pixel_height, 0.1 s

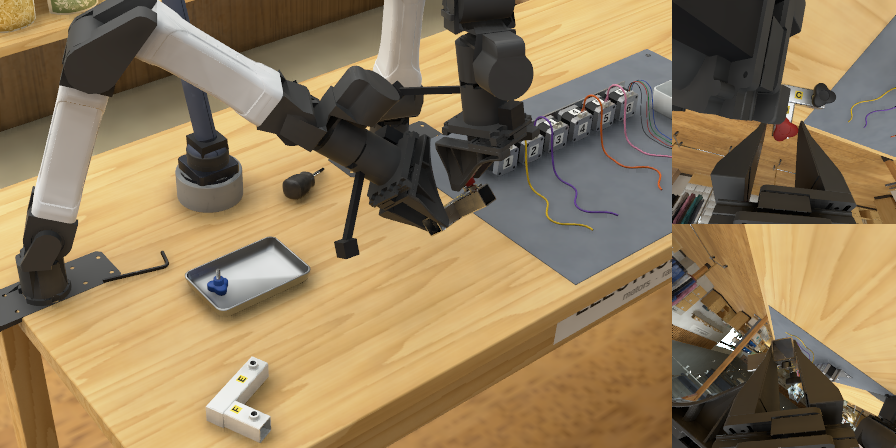R 145 887 1191, 81 57 9, -55 71 44, 25. L 183 833 1223, 17 97 -18, 65 3 76, 40. Camera 986, 1 60 80, 100 -2 0

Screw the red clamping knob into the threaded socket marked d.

R434222099500500500490 L463176153477468520500
